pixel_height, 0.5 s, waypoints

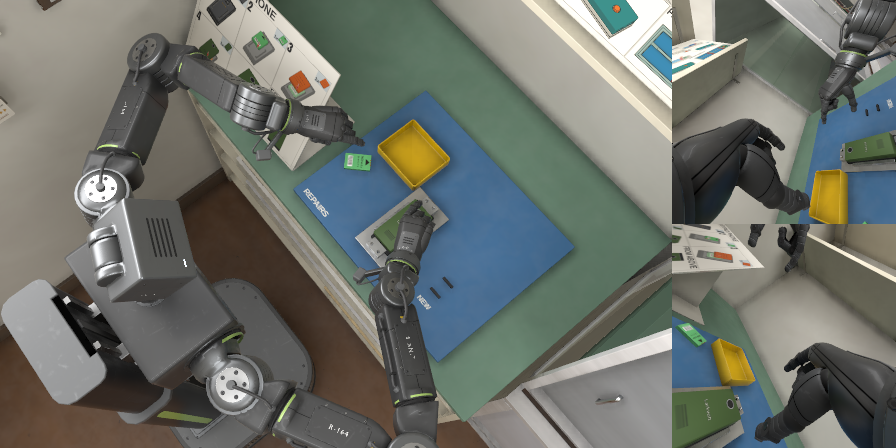R 137 1292 416, 32 82 47, 14 -53 83, 49, tips 13 -3 105, 13 81 106, 5 37 62, -8 34 56, -18 33 50. L -7 1183 547, 42 90 12, -89 39 22, 40, tips 13 -3 105, 13 -76 105, 5 -37 62, -8 -34 56, -18 -33 50. Base. Camera 1448, -2 95 31, 100 2 0

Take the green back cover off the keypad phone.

R409221110469452451501t500500500i500500500m500500500r500501500l500500500 L372153165560546502501t500500500i500500500m500500500r500500500l500500500 B500500500
